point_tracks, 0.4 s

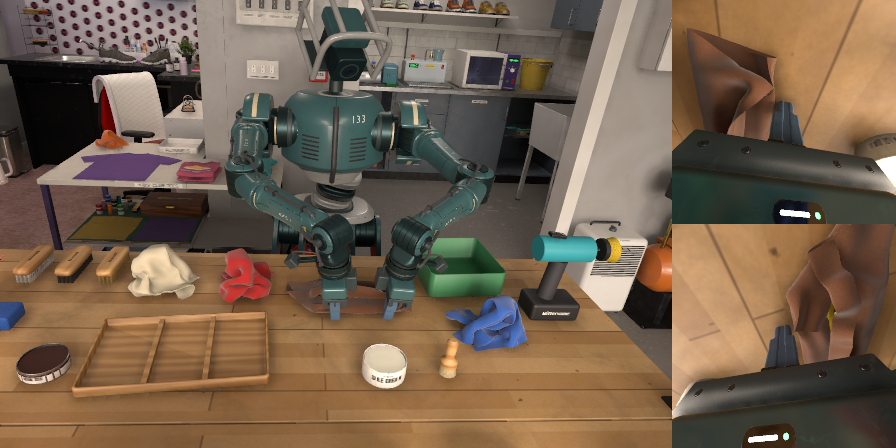R -2 189 974, 2 82 58, -2 -58 82, 0. L 112 191 989, -15 81 57, 2 58 -82, 0. Base. Camera 604, 6 -90 -43
0: (332.8, 269.3, 0.905)
1: (334.3, 315.7, 0.966)
2: (334.1, 308.8, 0.982)
10: (399.8, 270.1, 0.921)
11: (387.6, 315.5, 0.981)
12: (386.6, 308.6, 0.997)
base: (0.000, 0.000, 0.000)

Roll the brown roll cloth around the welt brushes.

0: (332.9, 267.1, 0.914)
1: (334.4, 313.2, 0.975)
2: (334.2, 306.4, 0.991)
10: (399.1, 268.1, 0.929)
11: (387.0, 313.2, 0.989)
12: (386.0, 306.5, 1.006)
